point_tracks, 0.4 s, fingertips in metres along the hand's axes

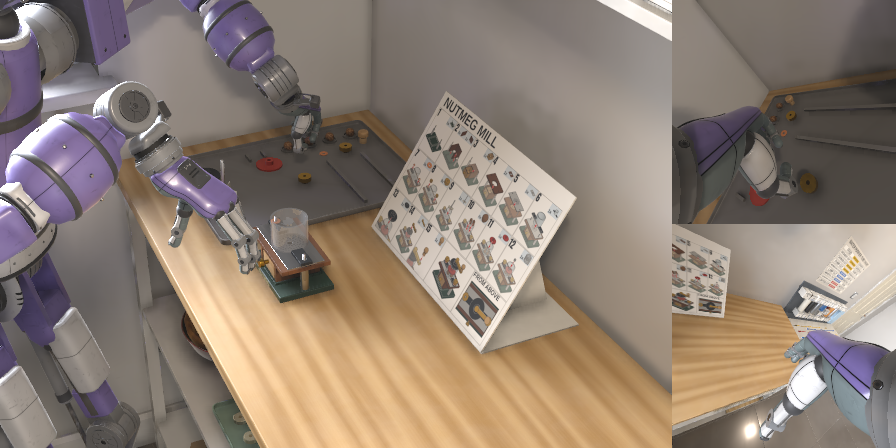R -167 33 1451, 0 85 53, 93 19 -30, 96, tips 15 -12 123, 21 106 124, 4 106 125, -13 107 122. L -59 -158 2206, 1 86 52, -38 48 -79, 16, tips 17 -25 106, 17 -69 108, 6 -44 74, -10 -40 66. Base. Camera 1120, 0 -84 -54
0: (206.6, 170.1, 1.386)
1: (174.7, 238.6, 1.468)
2: (251.2, 255.3, 1.433)
3 thumb: (0.015, -0.012, 0.123)
4 index: (0.021, 0.106, 0.124)
5 middle: (0.004, 0.106, 0.125)
6 ring: (-0.013, 0.107, 0.122)
10: (305.0, 93.4, 2.144)
11: (303.1, 150.4, 2.192)
12: (310.1, 143.1, 2.220)
13 thumb: (0.017, -0.025, 0.106)
14 index: (0.017, -0.069, 0.108)
15 middle: (0.006, -0.044, 0.074)
16 ring: (-0.010, -0.040, 0.066)
base: (0.000, 0.000, 0.000)

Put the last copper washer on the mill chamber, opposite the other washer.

0: (206.4, 170.0, 1.387)
1: (174.8, 238.6, 1.468)
2: (251.3, 255.2, 1.433)
10: (314.2, 87.7, 2.226)
11: (312.5, 142.4, 2.276)
12: (317.4, 135.0, 2.304)
